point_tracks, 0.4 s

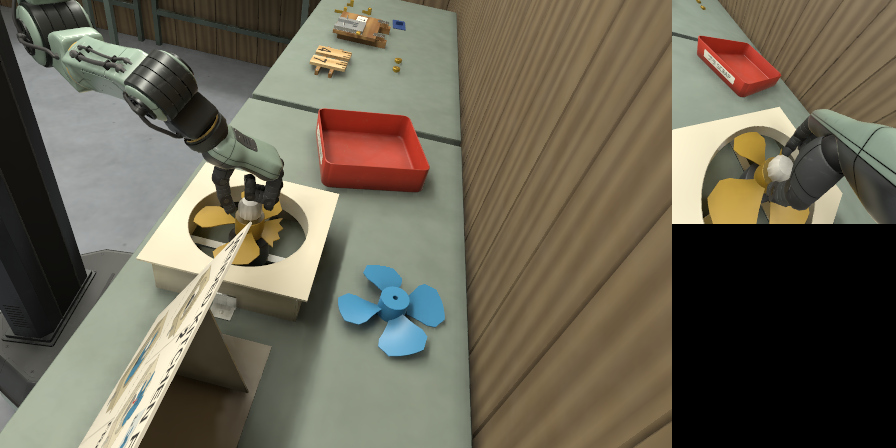R -149 -36 796, -15 72 67, 94 -9 32, 30, tips 20 22 149, 19 89 150, 8 53 80, -13 49 71. Camera 657, 15 -73 -67
0: (251.3, 144.2, 0.715)
1: (234.7, 203.3, 0.788)
2: (263.3, 201.0, 0.804)
3: (0.020, 0.022, 0.149)
4: (0.019, 0.089, 0.150)
5: (0.008, 0.053, 0.080)
6: (-0.013, 0.049, 0.071)

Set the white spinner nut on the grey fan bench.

0: (251.3, 143.7, 0.716)
1: (236.6, 198.5, 0.798)
2: (262.7, 205.7, 0.794)
3: (0.020, 0.023, 0.149)
4: (0.019, 0.088, 0.149)
5: (0.008, 0.052, 0.088)
6: (-0.013, 0.049, 0.079)
